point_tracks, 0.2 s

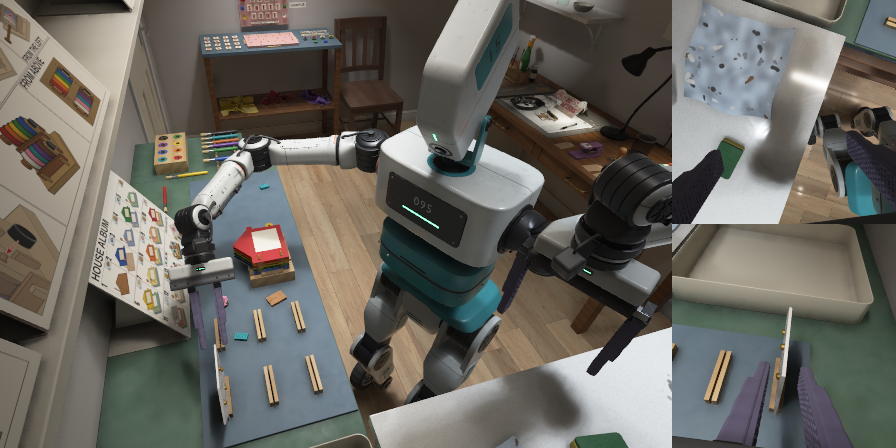R -256 244 866, 20 98 -10, -96 17 -23, 30. L 311 159 607, -3 76 65, -68 -49 54, 128. Base. Camera 912, 3 -76 -65
0: (203.3, 283.0, 0.878)
1: (225.1, 336.9, 0.872)
2: (200.4, 342.6, 0.860)
10: (581.4, 276.6, 0.529)
11: (501.7, 301.4, 0.647)
12: (598.8, 365.8, 0.567)
base: (0.000, 0.000, 0.000)

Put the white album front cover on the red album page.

0: (203.8, 284.7, 0.878)
1: (225.5, 338.7, 0.872)
2: (200.9, 344.3, 0.860)
